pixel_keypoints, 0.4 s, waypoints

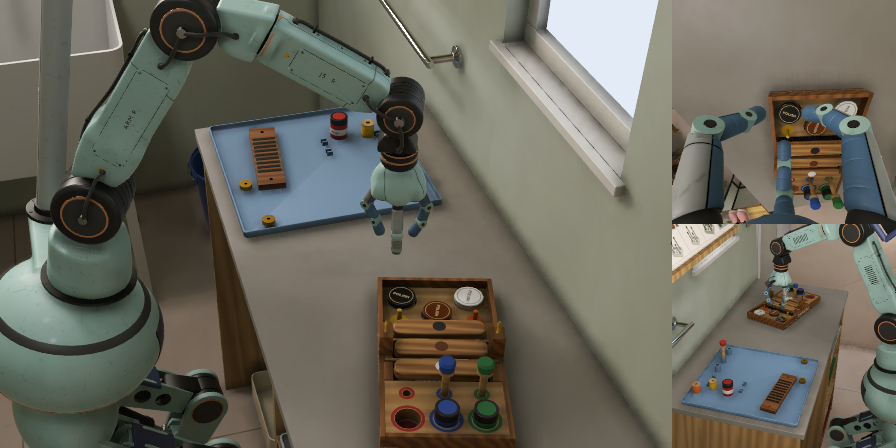R 103 18 1702, 1 79 61, 84 33 -44, 48, tips 0 -32 146, 28 16 147, -27 16 146. Base. Camera 1189, 0 -79 -61

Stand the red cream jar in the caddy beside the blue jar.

R541359569524434566556451568t500501500i500500500m500500500 B500500500
